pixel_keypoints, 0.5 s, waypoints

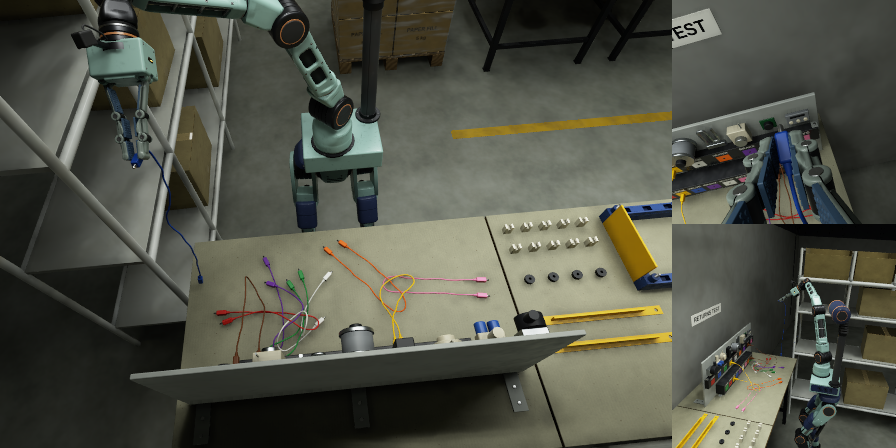R -363 -136 719, 10 99 9, -99 10 -3, 13. Base. Camera 1164, -3 -53 -85

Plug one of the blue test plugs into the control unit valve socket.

R286267465301370464290372465 B500500500
